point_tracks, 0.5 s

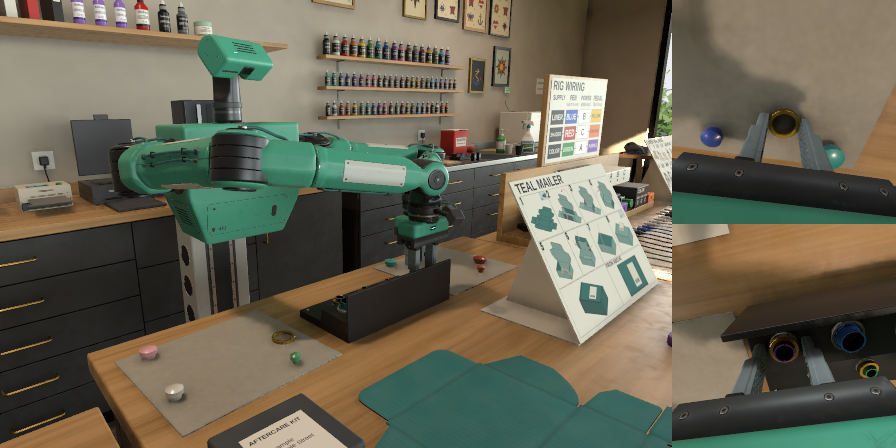R 184 107 961, 1 97 24, -77 16 -62, 40. L 207 93 1186, 2 97 23, -77 16 -62, 34. Base. Camera 1250, -2 -97 -24
0: (422.9, 218.6, 0.932)
1: (429.8, 269.9, 0.980)
2: (411.6, 276.5, 0.943)
10: (414.8, 213.8, 1.158)
11: (406.8, 260.4, 1.170)
12: (420.2, 256.1, 1.203)
base: (0.000, 0.000, 0.000)

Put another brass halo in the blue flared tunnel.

0: (412.8, 199.5, 0.908)
1: (422.4, 252.7, 0.958)
2: (399.5, 259.9, 0.914)
10: (414.2, 200.8, 1.123)
11: (407.2, 248.5, 1.138)
12: (418.5, 245.2, 1.165)
